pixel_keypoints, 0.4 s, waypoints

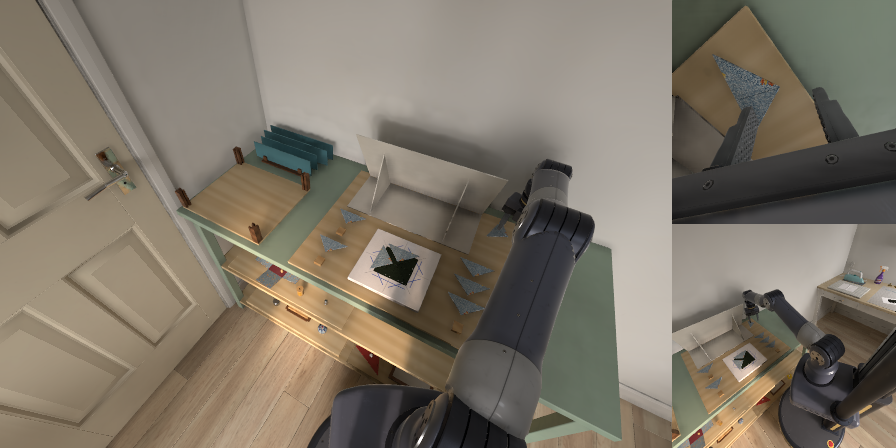R 544 25 917, -1 67 75, 67 56 -49, 56. Base. Head 5 49. Camera 752, 0 -66 -75

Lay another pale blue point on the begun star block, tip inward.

R690473513661504511683524512 B500500500 E500500
